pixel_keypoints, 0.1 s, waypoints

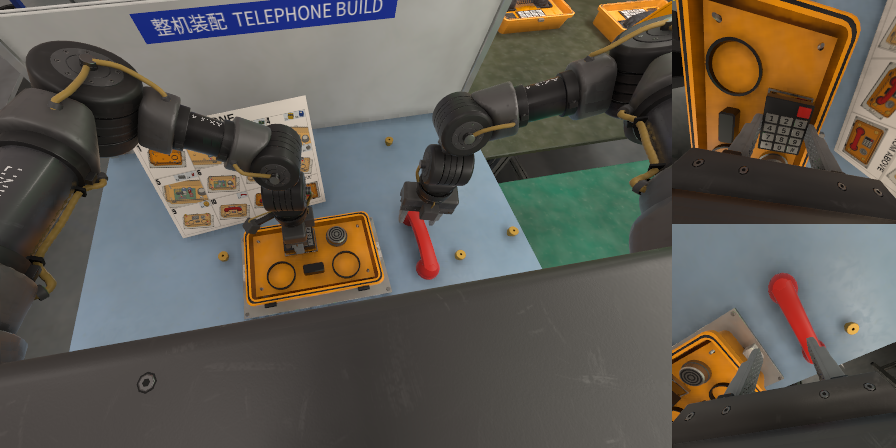R 196 -13 706, -1 44 90, 100 9 -4, 62. L -93 33 712, 0 44 90, -18 -88 44, 57. Base. Camera 1559, 0 -45 -90

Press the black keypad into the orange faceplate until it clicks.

R594452500 L455485503460501500463537506 B500500500
